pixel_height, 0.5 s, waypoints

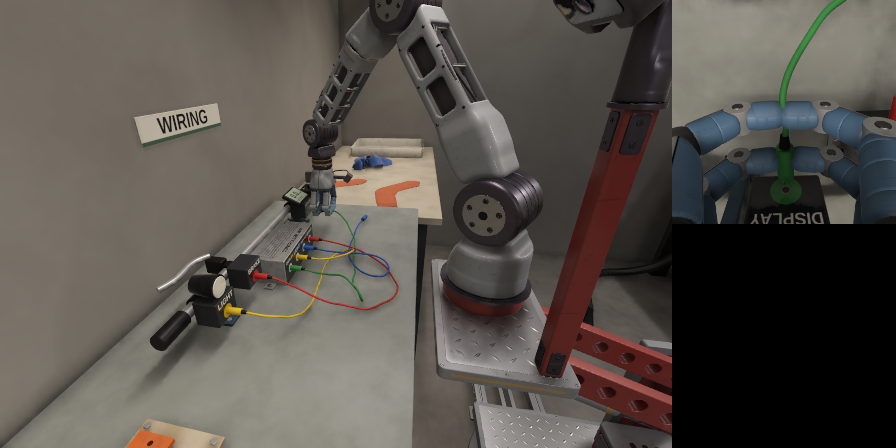R -49 403 937, 0 100 0, -24 0 -97, 0, tips 19 -6 128, 18 4 128, -18 11 128, -18 -10 128. Base. Camera 469, -1 42 91, 100 3 0

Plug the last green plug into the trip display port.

R317213065t499518485i500471474m500469474r500530476 B500499500
